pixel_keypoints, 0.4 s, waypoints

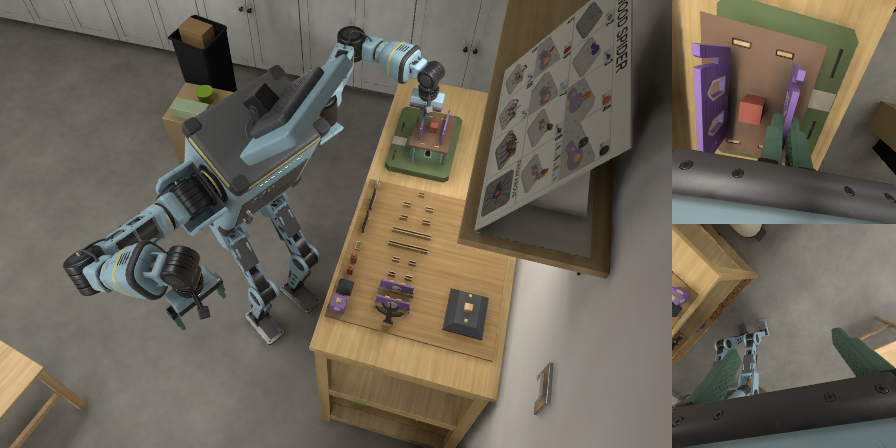R -326 207 1370, 2 56 83, -72 59 -37, 110. L 315 -373 2023, 1 56 83, -96 -23 17, 6. Base. Camera 1634, -1 -56 -83

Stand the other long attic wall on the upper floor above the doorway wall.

R354591500 L590307500580342501593346500 B500500500
